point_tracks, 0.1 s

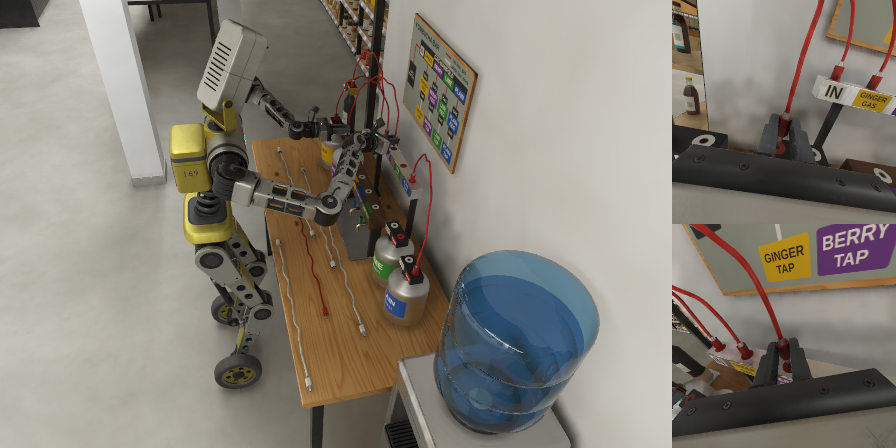R 210 -308 1784, 71 -19 68, 66 53 -54, 16. L 43 -392 2018, 97 -8 23, 23 66 -72, 16. Base. Camera 1321, 4 -74 -67
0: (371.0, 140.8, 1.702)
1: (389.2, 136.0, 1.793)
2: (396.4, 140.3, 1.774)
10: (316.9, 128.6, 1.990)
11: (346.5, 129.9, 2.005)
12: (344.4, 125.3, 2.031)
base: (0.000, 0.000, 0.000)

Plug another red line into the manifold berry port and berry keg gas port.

0: (370.8, 143.7, 1.709)
1: (390.5, 139.7, 1.796)
2: (394.5, 142.1, 1.785)
10: (316.5, 131.6, 1.999)
11: (345.6, 131.1, 2.018)
12: (344.4, 128.6, 2.032)
